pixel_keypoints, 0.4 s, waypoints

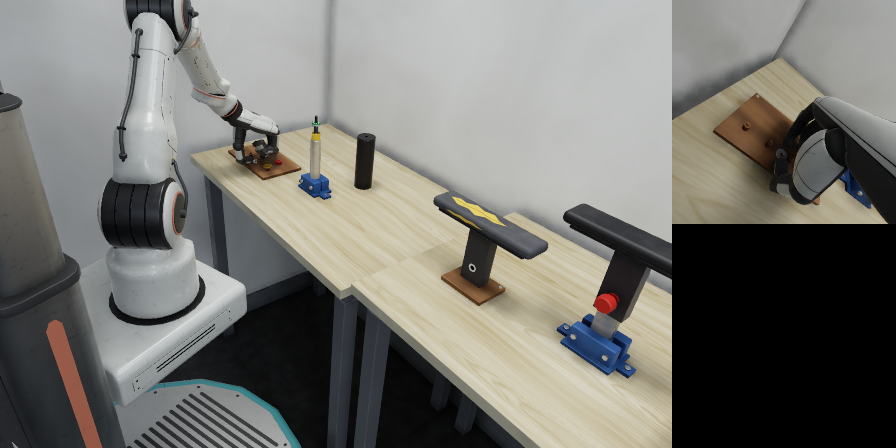R -235 -186 1544, -1 83 56, 75 -36 55, 12, tips 24 43 155, 25 90 156, 9 62 105, -14 57 93, -30 56 84. Base. Camera 1424, 4 -85 -53

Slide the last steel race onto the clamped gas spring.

R418351501417409502424406499t500504500i500496500m500501500r500501499l500500500 B500500500
